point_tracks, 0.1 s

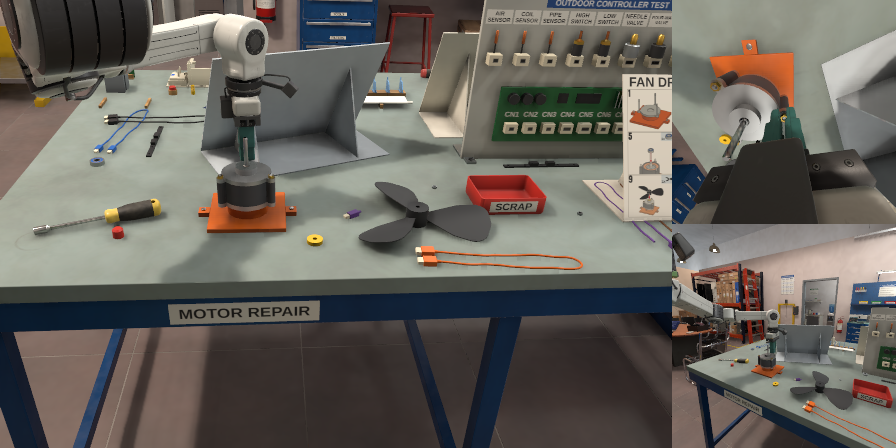R -178 -143 1192, -4 86 51, -23 -50 84, 9. Base. Camera 1479, 4 -86 -51
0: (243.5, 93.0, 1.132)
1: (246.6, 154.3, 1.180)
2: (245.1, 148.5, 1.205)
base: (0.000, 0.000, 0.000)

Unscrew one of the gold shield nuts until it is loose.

0: (243.4, 92.7, 1.131)
1: (248.2, 155.5, 1.175)
2: (243.7, 146.8, 1.210)
